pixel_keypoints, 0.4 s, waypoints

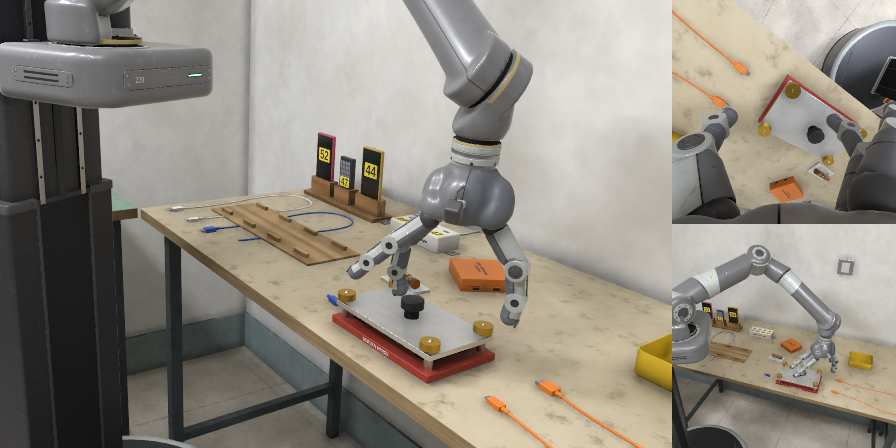R 151 91 893, -9 94 32, -91 -21 36, 124, tips 0 -77 176, 30 125 157, 0 71 178, -30 125 157. Base. Camera 458, 5 -95 -30

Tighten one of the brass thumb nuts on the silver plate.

R656467532673596577597592476t500511499i500500500m500481500r500500500 B500500500
